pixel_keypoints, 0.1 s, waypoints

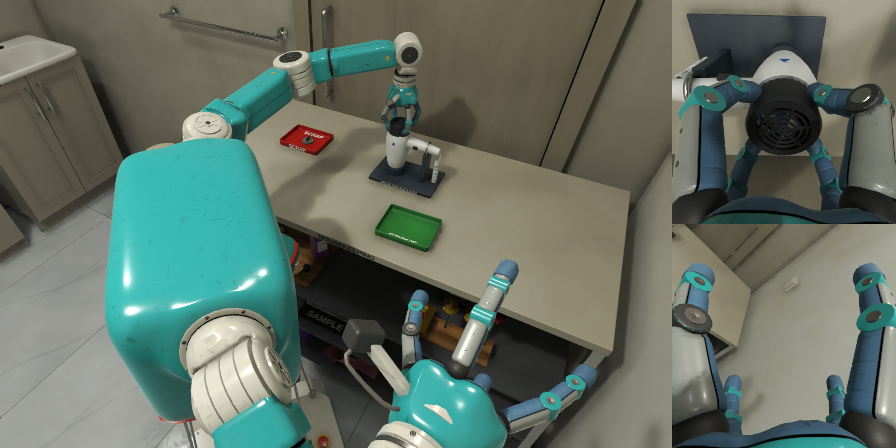R 137 98 372, 62 -49 61, 78 32 -54, 126, tips 0 -73 123, 72 0 123, 0 72 123, -72 0 123. L 182 -281 1207, 1 73 69, -96 20 -20, 51, tips 0 32 122, 33 0 122, 0 -32 122, -32 0 122. Base. Camera 796, -1 -73 -69

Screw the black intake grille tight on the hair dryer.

R588827501 L567291499553354500572349498t500498499i497500499m500503499r503500499 B500500500
